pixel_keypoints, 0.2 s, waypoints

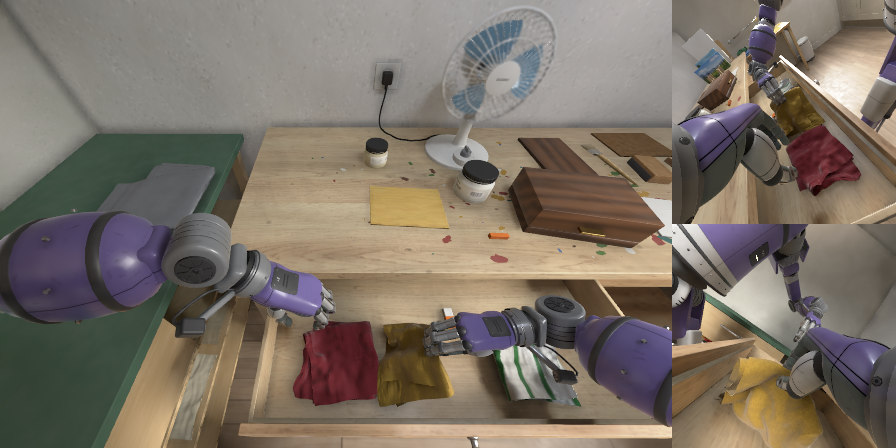R 190 246 485, -66 53 53, -74 -40 -54, 0, tips 15 43 122, 16 58 125, 3 56 125, -13 52 121. L -59 170 441, 0 66 75, -100 0 0, 36, tips 15 -21 124, 21 -72 125, 4 -73 125, -13 -73 122. Base. Head 0 49. Camera 652, 0 -66 -75

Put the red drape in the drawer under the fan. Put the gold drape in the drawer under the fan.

R663663515605692514599690514t504524487i503481492m501492496r500500500 Lt500500500i500500500m500500500 B500500500
